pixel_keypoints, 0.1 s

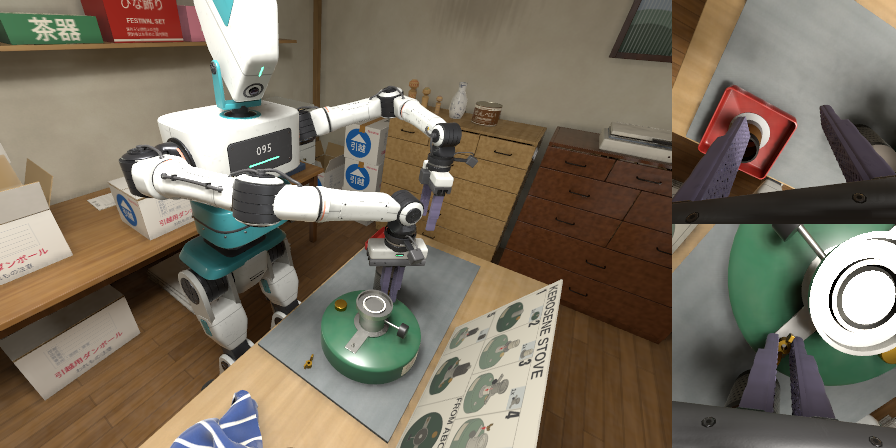R 132 183 808, -5 84 54, -100 -1 -8, 13. L 277 -16 972, -5 84 54, 4 54 -84, 75. Base. Camera 682, 5 -84 -54

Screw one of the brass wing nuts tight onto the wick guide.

R558553502554608497546606507 L597438500 B500500500
